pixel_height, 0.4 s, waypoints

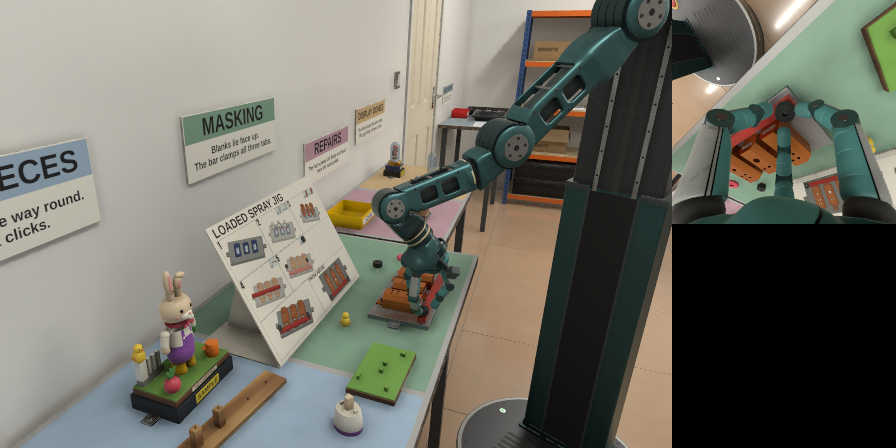R 193 543 940, 5 100 6, -100 5 4, 31, tips 0 -24 153, 21 12 153, -20 12 153. Base. Camera 601, 0 36 93, 100 0 0

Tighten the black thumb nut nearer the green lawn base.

R422302058494394494501t500500500i500500500m501500500 B500500500
